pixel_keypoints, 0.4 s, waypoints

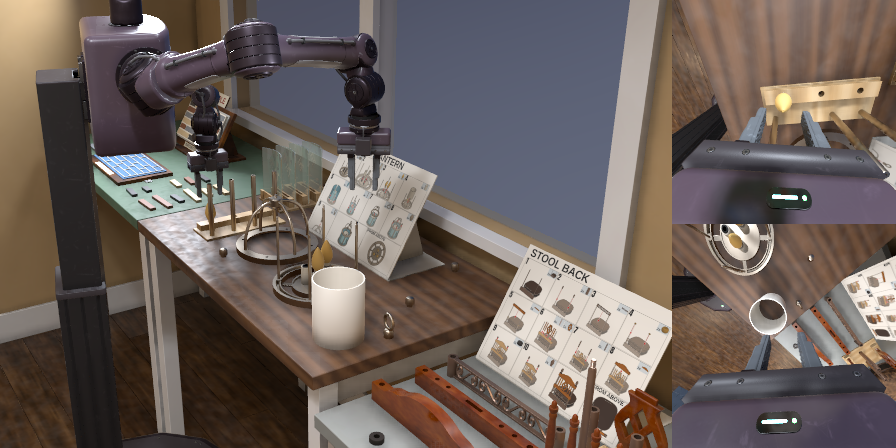R 60 -87 1848, 0 92 38, 100 3 -8, 38. L -371 -95 2511, 0 92 38, 92 -15 35, 50. Base. Camera 990, 0 -92 -38

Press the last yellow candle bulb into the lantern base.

R527359500513438500540439500 L371395500385451500362456500 B500500500
